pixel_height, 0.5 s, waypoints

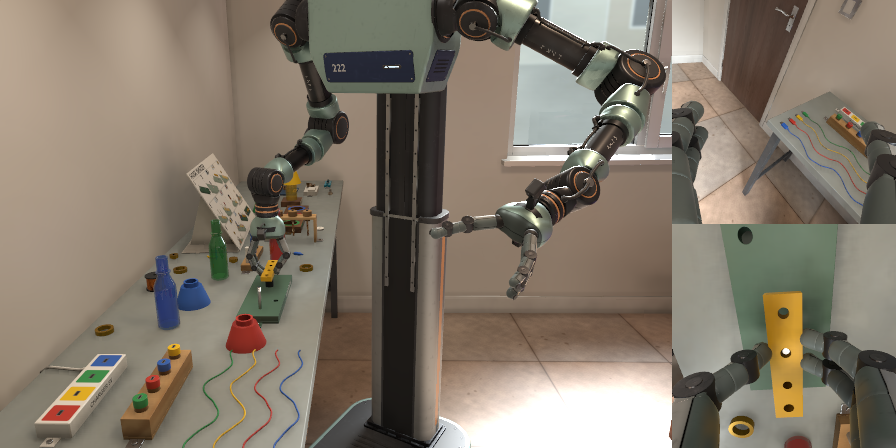R -185 507 1314, -1 100 0, -100 -1 5, 22, tips 0 -18 145, 12 21 146, -12 21 146. L 204 276 748, -79 29 -54, -61 -32 73, 126, tips 0 75 145, 12 -74 147, -12 -74 147. Base. Camera 577, -1 28 96, 100 2 0

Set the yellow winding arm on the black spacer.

R269272057500500500485t500520492i500482494m500485495 L475256301 B500500500
